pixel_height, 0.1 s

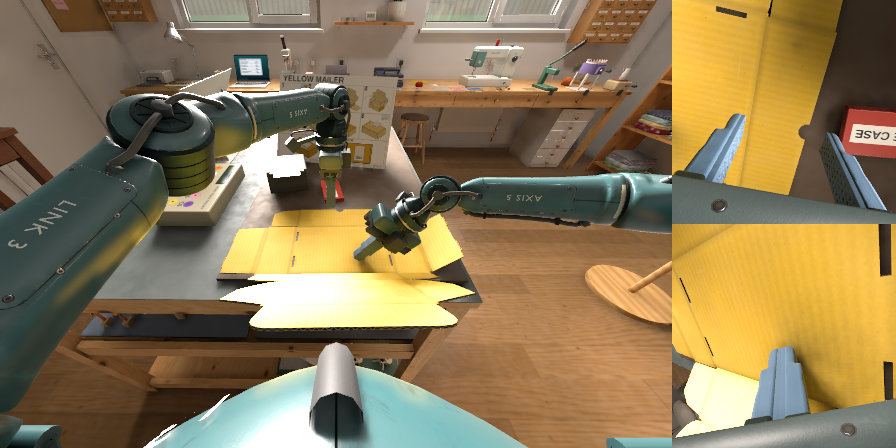R 53 383 328, -62 78 1, 78 62 1, 0. L -12 323 474, -1 100 -6, 0 6 100, 66. Base. Head 0 42. Camera 408, 0 67 75, 100 0 0

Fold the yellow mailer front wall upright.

R358257010499500499501 L330203052499499500500 B500500500
